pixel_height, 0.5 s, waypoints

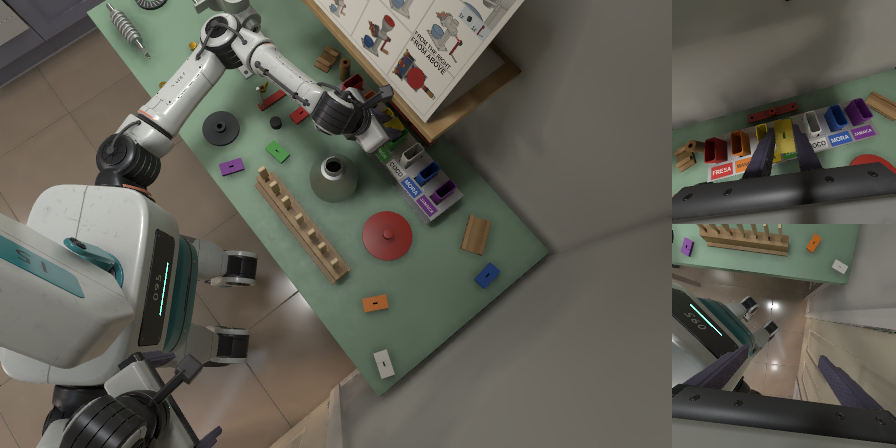R -232 735 -105, 0 100 0, 59 0 -80, 128. L 125 919 444, 50 81 29, 50 0 -86, 31. Camera 1063, 0 97 23, 100 0 0

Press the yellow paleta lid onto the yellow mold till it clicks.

R188395328500500500500 L384106141500486501491
